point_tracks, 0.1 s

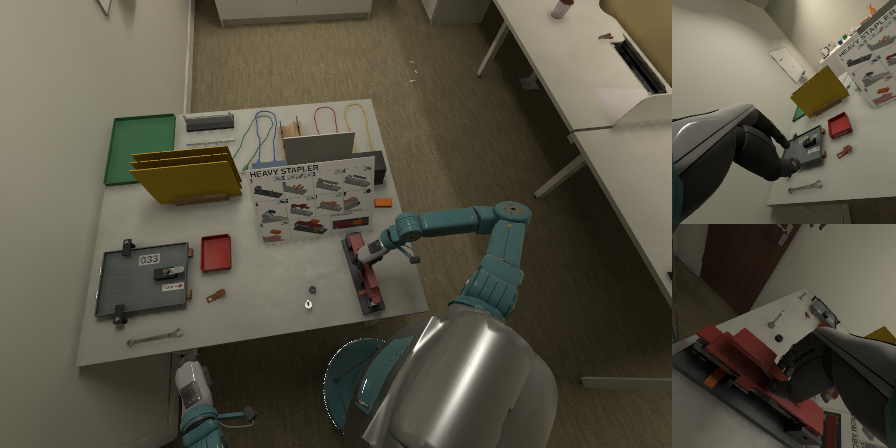R 99 134 1056, -6 46 89, -96 21 -18, 13, tips 15 32 124, 20 60 126, 4 61 125. L -317 326 741, -28 6 96, 48 87 9, 10, tips 15 -29 124, 15 -64 125, 6 -43 74. Base. Camera 1966, 5 -42 -91
0: (370.6, 249.5, 0.949)
1: (369.5, 262.4, 1.059)
2: (360.1, 264.7, 1.053)
3: (0.015, 0.032, 0.124)
4: (0.020, 0.060, 0.126)
5: (0.004, 0.061, 0.125)
10: (190.7, 385.3, 0.626)
11: (202.1, 368.4, 0.742)
12: (195.5, 357.7, 0.740)
13: (0.015, -0.029, 0.124)
14: (0.015, -0.064, 0.125)
15: (0.006, -0.043, 0.074)
base: (0.000, 0.000, 0.000)

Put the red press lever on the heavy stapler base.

0: (370.4, 249.2, 0.951)
1: (367.2, 262.1, 1.060)
2: (361.5, 263.5, 1.056)
3: (0.017, 0.047, 0.120)
4: (0.020, 0.049, 0.122)
5: (0.004, 0.056, 0.123)
10: (190.6, 385.5, 0.625)
11: (202.1, 368.6, 0.742)
12: (195.4, 357.9, 0.739)
